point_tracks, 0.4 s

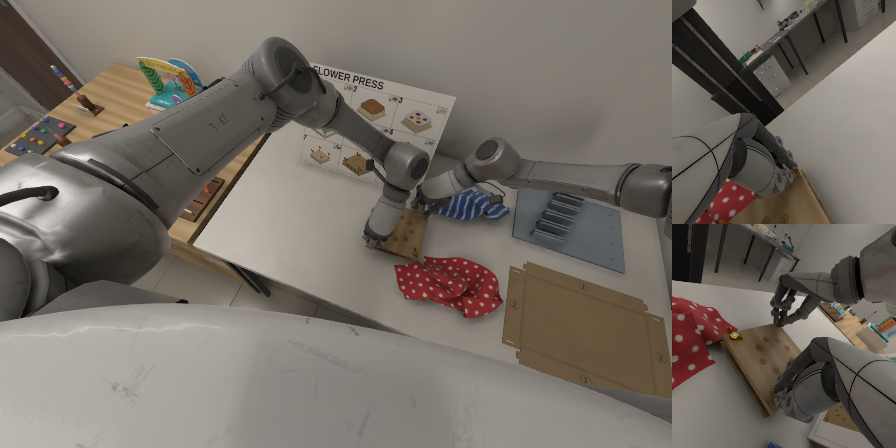R 259 -31 790, 1 47 88, -100 7 -2, 0, tips 18 46 133, 24 56 135, 4 56 135, -11 46 61. L 101 37 753, 1 46 89, 44 -80 41, 0, tips 18 -45 133, 26 -55 135, 7 -56 134, -11 -45 61. Base. Camera 736, 0 -47 -88
0: (437.2, 188.1, 0.684)
1: (427.4, 212.0, 0.790)
2: (420.6, 212.5, 0.790)
3: (0.018, 0.046, 0.133)
4: (0.024, 0.056, 0.135)
5: (0.004, 0.056, 0.135)
6: (-0.011, 0.046, 0.061)
10: (377.3, 215.3, 0.647)
11: (372.9, 233.5, 0.757)
12: (370.2, 239.4, 0.749)
13: (0.018, -0.045, 0.133)
14: (0.026, -0.055, 0.135)
15: (0.007, -0.056, 0.134)
16: (-0.011, -0.045, 0.061)
base: (0.000, 0.000, 0.000)

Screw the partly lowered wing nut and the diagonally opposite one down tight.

0: (438.8, 188.4, 0.682)
1: (428.3, 213.2, 0.787)
2: (421.4, 211.5, 0.789)
3: (0.018, 0.045, 0.133)
4: (0.024, 0.057, 0.135)
5: (0.004, 0.057, 0.135)
10: (378.7, 215.4, 0.645)
11: (374.9, 234.7, 0.754)
12: (369.7, 238.9, 0.748)
14: (0.027, -0.056, 0.135)
15: (0.006, -0.056, 0.134)
16: (-0.011, -0.045, 0.062)
base: (0.000, 0.000, -0.001)
